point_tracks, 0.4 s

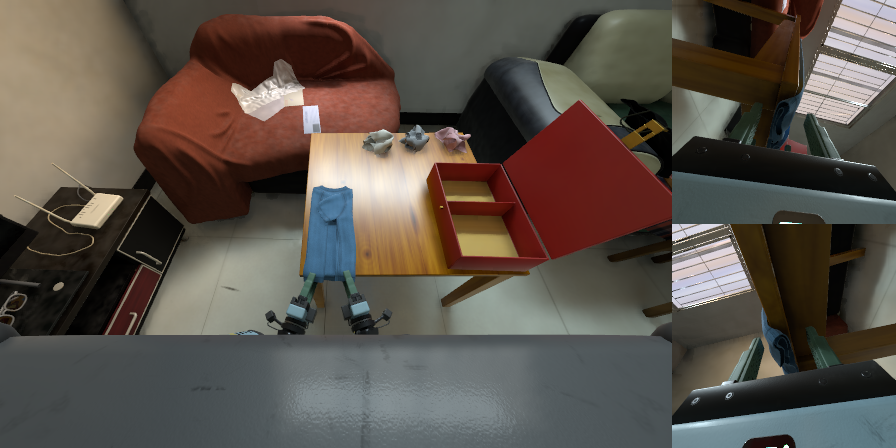R 34 172 703, -29 -79 53, 0 56 83, 60. L -72 177 695, 32 -79 52, -1 -55 -83, 59. Base. Head 0 58. Camera 1217, 0 -53 -85
0: (359.1, 316.7, 0.639)
1: (346.2, 273.1, 0.670)
2: (345.2, 282.2, 0.736)
10: (295.9, 319.4, 0.632)
11: (310.3, 275.4, 0.662)
12: (312.8, 284.2, 0.728)
base: (0.000, 0.000, 0.000)
head: (-0.001, 1.014)

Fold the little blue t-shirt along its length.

0: (359.0, 317.8, 0.630)
1: (345.7, 275.3, 0.673)
2: (345.1, 281.2, 0.716)
10: (295.7, 318.7, 0.628)
11: (310.7, 276.2, 0.670)
12: (312.3, 282.0, 0.713)
